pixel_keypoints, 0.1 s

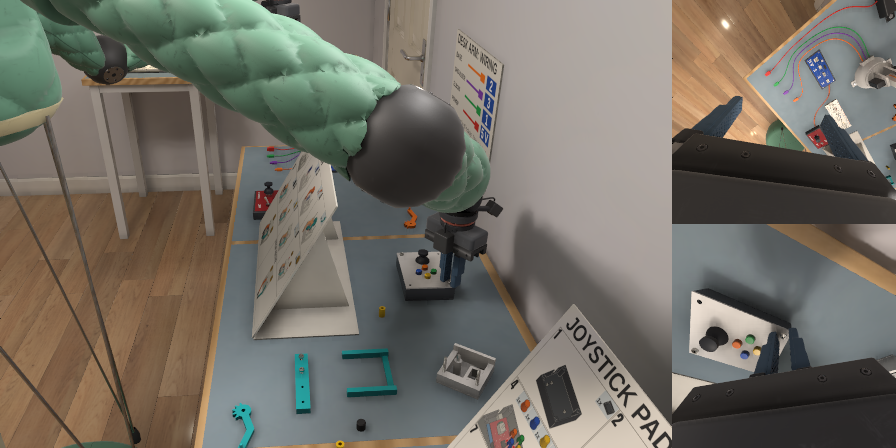R 222 104 1153, -1 87 49, 65 38 -66, 15. L -149 -486 1645, 0 86 50, 70 36 -62, 110. Base. Camera 1503, 0 -87 -49

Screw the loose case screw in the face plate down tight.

R619498500609576496617582504 B500500500
